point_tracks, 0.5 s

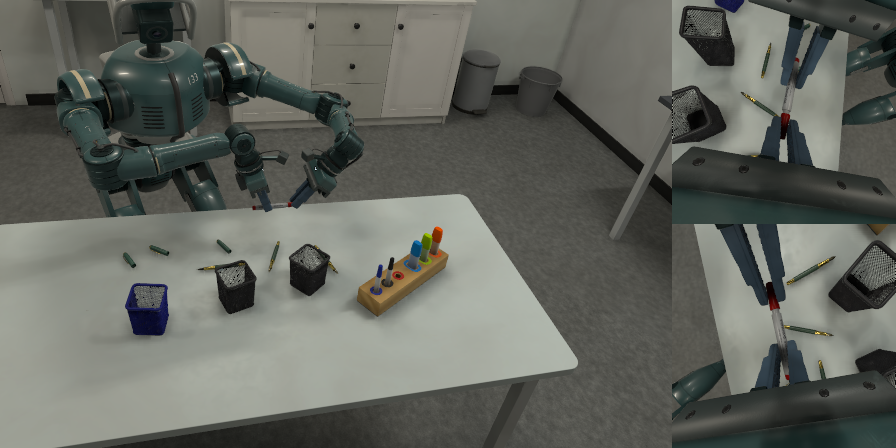R -180 -51 1485, 23 71 67, 27 61 -75, 12. L -106 -60 1504, -67 67 33, -26 -62 74, 11. Base. Camera 1045, 9 -78 -62
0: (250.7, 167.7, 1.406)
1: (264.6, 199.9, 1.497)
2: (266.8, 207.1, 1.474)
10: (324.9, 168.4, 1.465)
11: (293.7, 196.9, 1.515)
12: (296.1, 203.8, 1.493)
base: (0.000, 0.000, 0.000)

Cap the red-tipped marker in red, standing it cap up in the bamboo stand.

0: (255.7, 167.6, 1.409)
1: (269.6, 200.9, 1.497)
2: (271.1, 205.8, 1.480)
10: (320.3, 168.6, 1.460)
11: (289.3, 198.2, 1.507)
12: (291.0, 202.9, 1.492)
